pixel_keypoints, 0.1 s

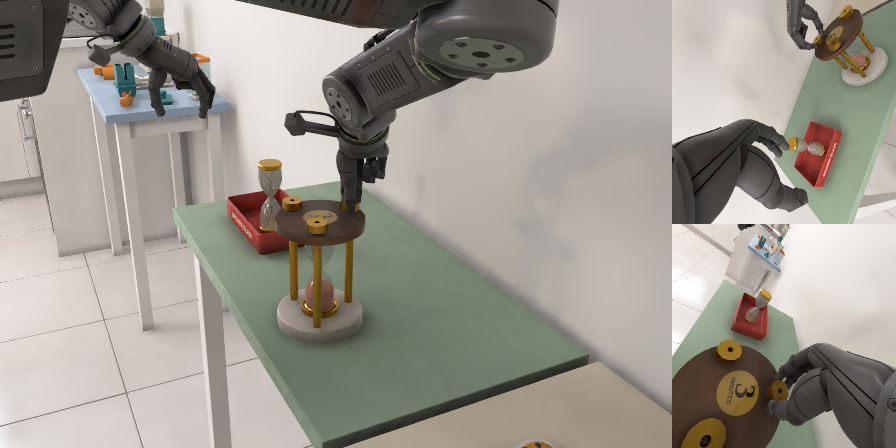R 20 -31 911, -2 91 41, 6 -41 91, 19, tips 12 23 104, 20 55 105, 5 54 105, -8 34 48, -18 34 43. L -240 -178 1054, -4 73 69, -100 3 -9, 50, tips 13 -7 105, 20 -71 106, 5 -70 105, -8 -34 56, -18 -32 50. Base. Camera 533, 1 -91 -42

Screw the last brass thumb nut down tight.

R516334498509468509518460490t502516495i498492498m500492497r499501499l500501499 L335223500321328500370327500t500500500i500501500m500501500r500500500l500500500 B500500500
